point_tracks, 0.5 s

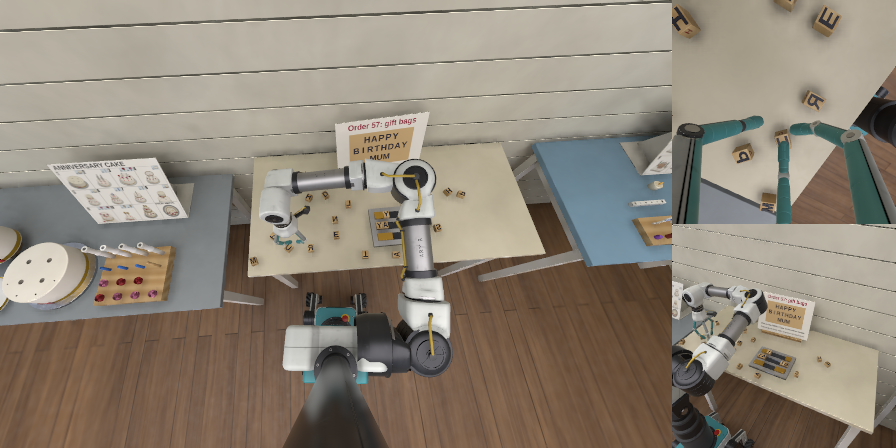R -160 59 887, 0 36 93, 8 93 -36, 33, tips 0 -37 199, 13 8 199, -13 7 200. Base. Camera 921, 0 -36 -93
0: (286.8, 227.7, 0.775)
1: (292.8, 231.9, 0.897)
2: (293.0, 245.0, 0.878)
3: (0.000, -0.037, 0.199)
4: (0.013, 0.008, 0.199)
5: (-0.013, 0.007, 0.200)
base: (0.000, 0.000, 0.000)

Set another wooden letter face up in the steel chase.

0: (287.5, 227.7, 0.775)
1: (293.4, 231.9, 0.896)
2: (293.6, 245.0, 0.878)
3: (0.000, -0.038, 0.199)
4: (0.014, 0.007, 0.199)
5: (-0.014, 0.007, 0.200)
base: (-0.008, 0.024, 0.000)
